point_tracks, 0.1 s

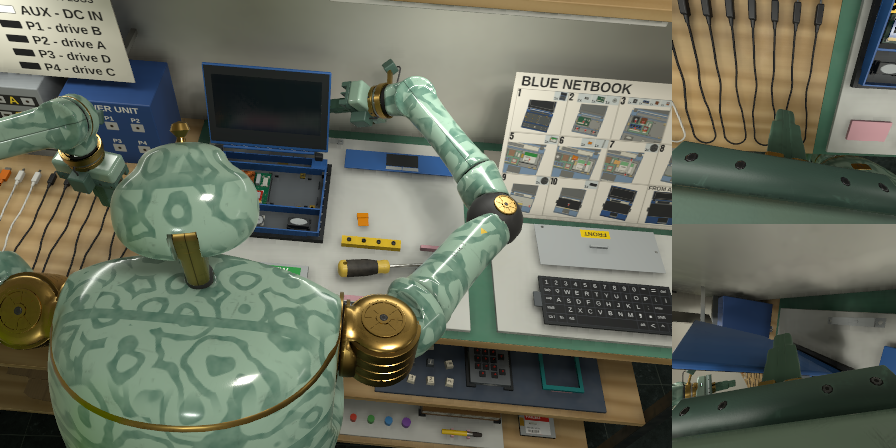R -21 -244 1242, -82 -3 57, 55 23 80, 0. L -427 -47 1109, -2 55 83, 97 22 -12, 0. Base. Camera 1842, 3 -60 -80
0: (374.0, 101.0, 1.173)
1: (322.1, 104.4, 1.234)
2: (327.5, 108.1, 1.250)
10: (85.2, 156.7, 1.009)
11: (111.5, 199.2, 1.108)
12: (101.7, 196.9, 1.110)
base: (0.000, 0.000, 0.000)

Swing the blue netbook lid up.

0: (374.7, 102.6, 1.152)
1: (321.2, 108.2, 1.210)
2: (326.6, 112.2, 1.226)
10: (85.0, 156.9, 1.008)
11: (111.4, 199.4, 1.107)
12: (101.5, 197.1, 1.110)
